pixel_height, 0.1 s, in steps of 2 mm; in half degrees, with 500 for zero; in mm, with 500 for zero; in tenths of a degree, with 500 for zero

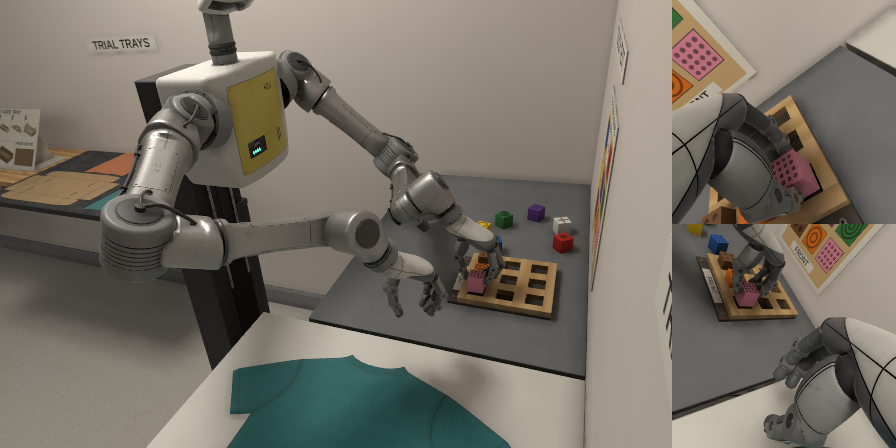R 84 616 786, -2 100 1, 96 1 27, 38, tips 14 24 134, 25 78 136, 7 78 136, -11 79 131. L 256 684 965, 2 100 -1, -92 2 40, 31, tips 15 -27 134, 25 -74 135, 6 -74 135, -11 -68 131. Base. Camera 1528, -5 47 88, 99 11 0

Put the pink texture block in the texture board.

R411306456t500500500i499500500m500501500r500500500 L476276421500500500485t501482495i499511497m499507498r500500500 B500500500
